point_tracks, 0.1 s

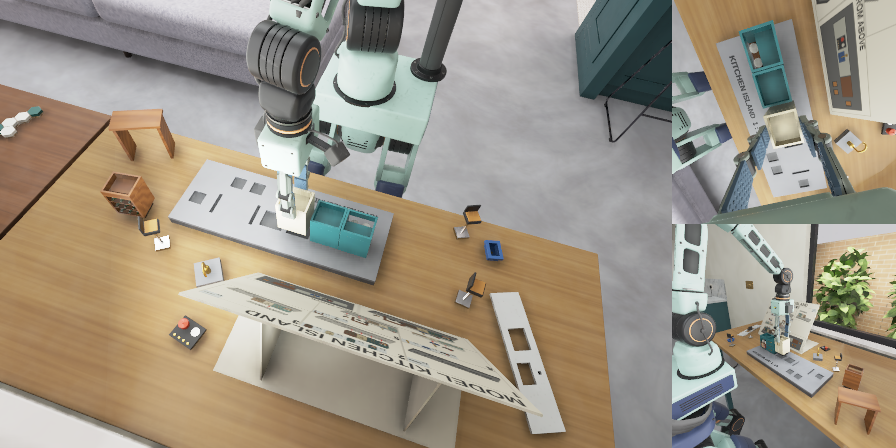R -75 -52 664, -5 51 86, -29 82 -50, 53. Base. Camera 679, 6 -53 -85
0: (290.8, 150.1, 0.561)
1: (300.9, 179.6, 0.682)
2: (287.0, 210.4, 0.646)
base: (0.000, 0.000, 0.000)

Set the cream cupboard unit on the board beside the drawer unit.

0: (291.3, 153.4, 0.567)
1: (301.0, 183.1, 0.687)
2: (288.3, 211.5, 0.654)
